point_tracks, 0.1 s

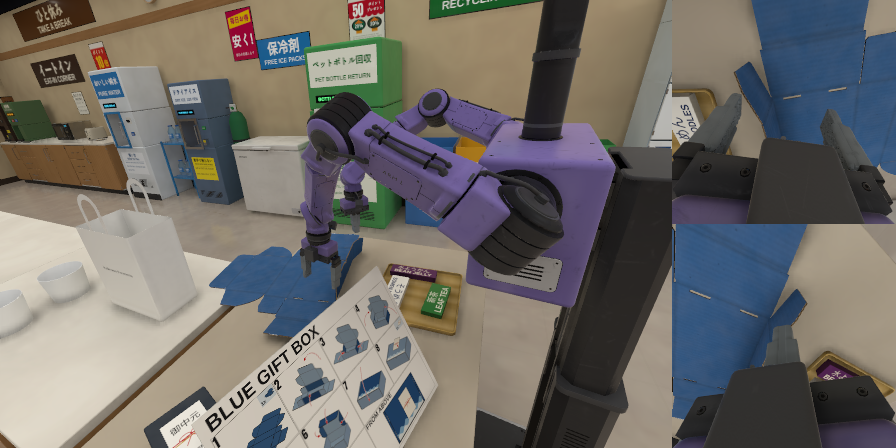R 74 17 1167, 9 90 42, 94 -22 27, 0. L -43 156 901, 3 91 41, -81 -22 54, 94. Base. Camera 637, -9 -90 -43
0: (352.8, 197.7, 1.116)
1: (352.3, 228.1, 1.164)
2: (357.2, 226.9, 1.170)
10: (318.0, 240.0, 0.851)
11: (305.1, 270.7, 0.932)
12: (336.1, 283.0, 0.871)
base: (0.000, 0.000, 0.000)

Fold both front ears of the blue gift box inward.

0: (354.2, 196.8, 1.126)
1: (353.4, 226.5, 1.179)
2: (358.7, 226.4, 1.176)
10: (322.1, 244.4, 0.827)
11: (307.1, 279.4, 0.893)
12: (345.2, 284.1, 0.860)
